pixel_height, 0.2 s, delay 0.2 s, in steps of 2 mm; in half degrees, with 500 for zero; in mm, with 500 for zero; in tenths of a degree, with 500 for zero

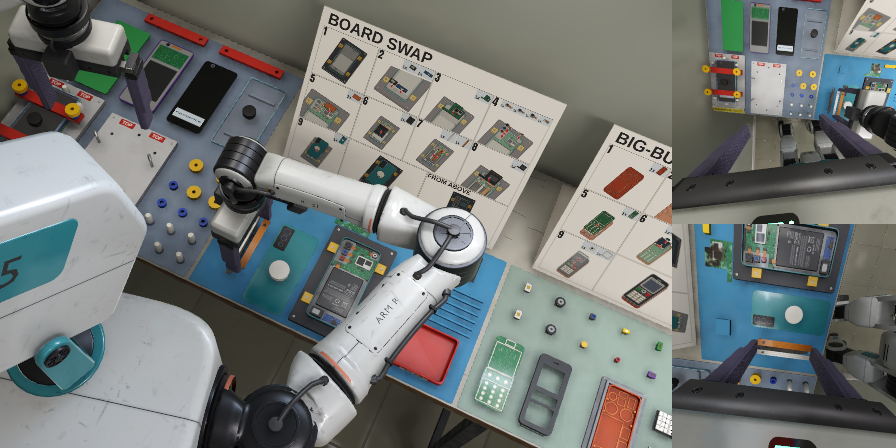R -69 1119 499, 0 100 2, -43 2 -90, 97. L -274 863 578, 0 100 0, 98 0 -20, 128. Base. Camera 2031, 6 90 43, 100 -7 0

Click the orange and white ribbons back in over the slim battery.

R302263455499499500497 L096107584500500500500
